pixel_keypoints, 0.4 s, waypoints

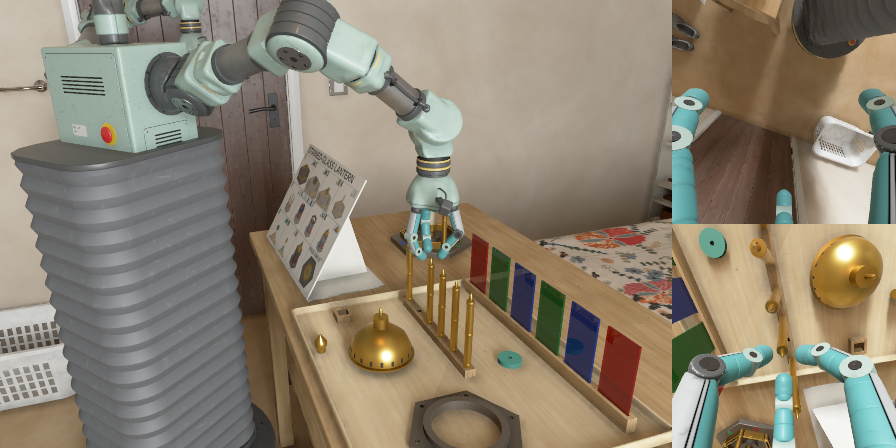R 178 48 1012, 3 93 36, -90 -13 41, 25, tips 0 -21 146, 18 11 147, -18 10 146. L -409 -408 1592, 4 94 35, -36 34 -87, 142, tips 0 82 147, 71 -41 147, -71 -41 147. Base. Camera 1371, -4 -93 -35

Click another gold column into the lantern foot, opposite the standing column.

R595476515602567514583562512t500500500i500500500m500500500 L357230500 B500500500
